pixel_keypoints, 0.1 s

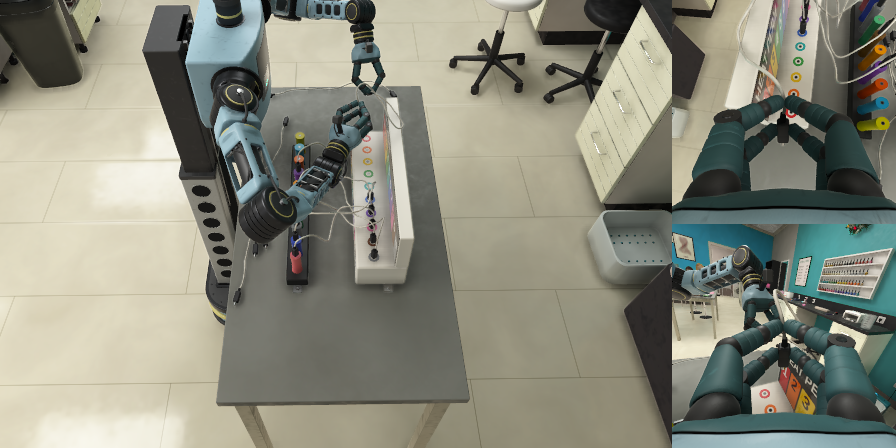R 64 -309 1435, 40 -81 43, 89 24 -38, 0, tips 18 -8 129, 19 7 128, -19 12 131, -19 -12 131. L 101 -397 1578, 14 97 21, -99 15 -5, 0, tips 19 8 129, 19 -7 129, -19 -13 130, -19 11 131. Base. Camera 1306, 0 -58 -82

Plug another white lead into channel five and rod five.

R478392519496337503502340504t500519489i500473482m500463475r500536476 L520252501520315494530312494t500480489i500529480m500536477r500464476 B500500500
